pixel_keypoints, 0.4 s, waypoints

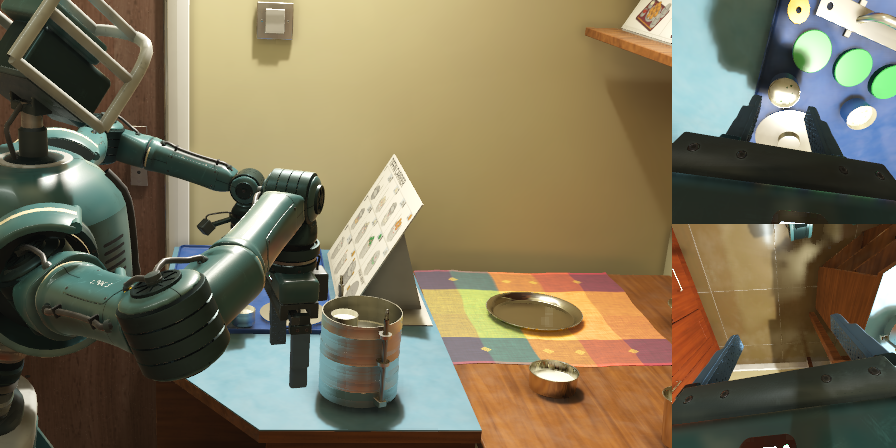R -61 164 1182, -4 95 32, -26 -32 91, 110. L -183 124 1898, -5 95 31, -18 -31 93, 55. Base. Camera 797, 5 -95 -31

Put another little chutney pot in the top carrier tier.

L410511501407585501411606501 B500500500
